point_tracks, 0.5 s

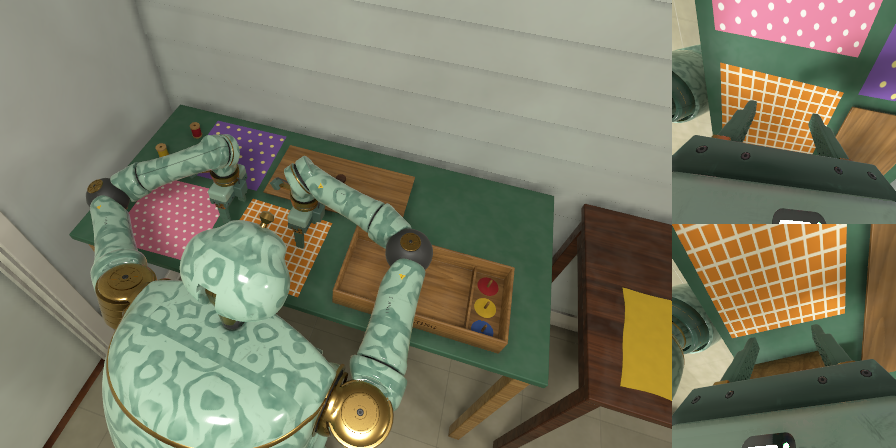R -76 19 1134, -3 59 80, 35 -75 56, 74. L -272 -42 1169, -2 60 80, 34 -75 57, 74. Base. Camera 1035, 3 -60 -80
0: (304.3, 201.1, 1.038)
1: (298.5, 244.4, 1.108)
2: (312.5, 217.0, 1.161)
10: (225.5, 176.9, 1.073)
11: (241.6, 194.9, 1.196)
12: (225.1, 220.4, 1.143)
base: (0.000, 0.000, 0.000)

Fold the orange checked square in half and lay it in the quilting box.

0: (304.8, 222.4, 1.102)
1: (299.4, 262.0, 1.172)
2: (312.6, 235.4, 1.225)
10: (231.4, 198.9, 1.140)
11: (246.0, 213.8, 1.263)
12: (230.7, 238.7, 1.210)
